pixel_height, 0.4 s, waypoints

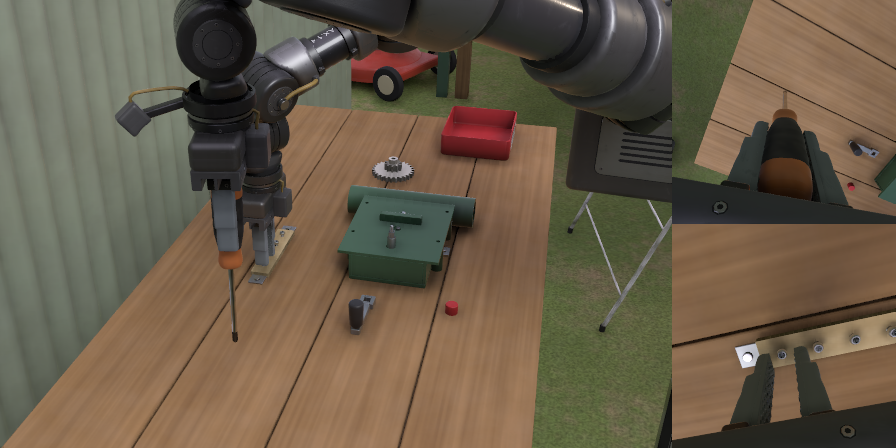R -120 690 1130, 0 100 0, 25 0 97, 20. L -114 428 748, 0 100 0, 3 0 100, 29. Base. Camera 721, -1 49 87, 100 1 0

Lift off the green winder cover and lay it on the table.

R265216097500500500500 L230228293500500500472 B500500500
